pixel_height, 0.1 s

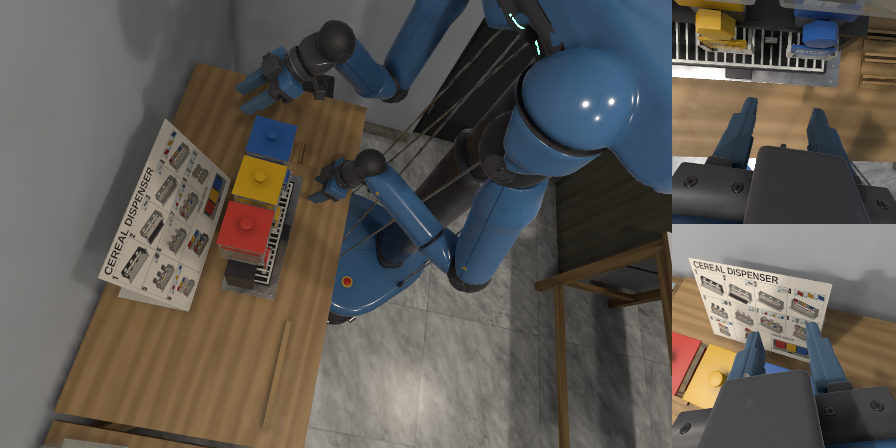R -63 723 553, -76 62 -21, -26 0 96, 42. L 126 979 479, -42 90 13, 29 0 96, 51. Base. Camera 1179, 17 92 36, 98 -18 0

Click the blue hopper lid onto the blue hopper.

done
